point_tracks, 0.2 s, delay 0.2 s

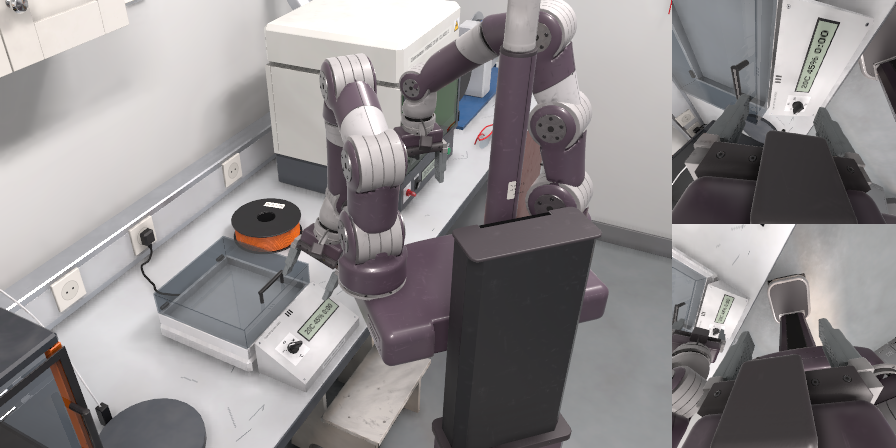R 175 -97 1467, 4 83 56, 97 -18 19, 94. L -61 125 1481, -35 81 47, 83 50 -24, 94. Camera 1112, -4 -83 -56
0: (417.0, 128.1, 1.400)
1: (390.8, 182.6, 1.457)
2: (440.3, 173.9, 1.478)
10: (325.9, 236.1, 1.424)
11: (328.7, 293.6, 1.467)
12: (285.8, 266.7, 1.494)

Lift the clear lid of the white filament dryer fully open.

0: (417.0, 128.2, 1.400)
1: (390.8, 182.6, 1.456)
2: (440.3, 173.9, 1.478)
10: (323.6, 240.9, 1.428)
11: (326.4, 298.1, 1.471)
12: (283.7, 271.2, 1.498)
